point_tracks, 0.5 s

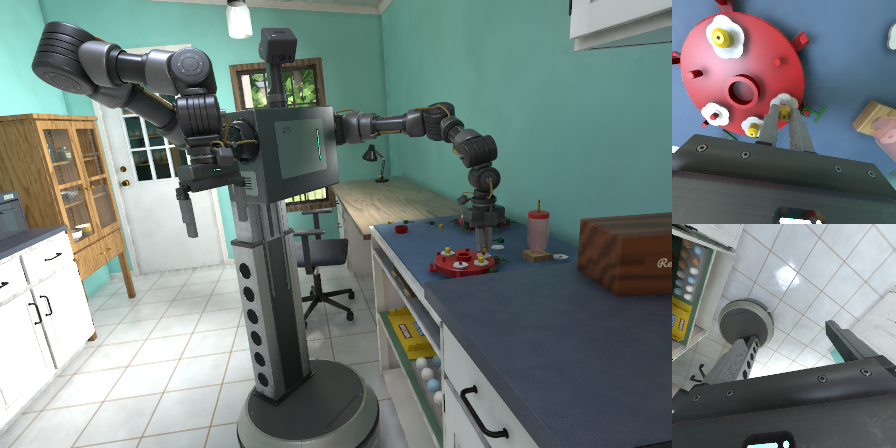R -234 -2 774, 10 96 25, -60 26 -75, 110. L 443 68 1162, 10 96 25, 97 -15 20, 16. Base. Camera 481, -10 -96 -25
0: (207.3, 161.8, 0.743)
1: (243.4, 214.2, 0.823)
2: (189.1, 230.9, 0.725)
10: (482.8, 206.7, 1.131)
11: (488.1, 244.7, 1.165)
12: (477.4, 246.6, 1.158)
base: (0.000, 0.000, 0.000)

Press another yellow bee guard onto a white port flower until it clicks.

0: (207.3, 161.8, 0.744)
1: (243.5, 214.2, 0.823)
2: (189.2, 230.8, 0.725)
10: (482.7, 211.2, 1.134)
11: (485.7, 249.3, 1.167)
12: (479.7, 250.4, 1.163)
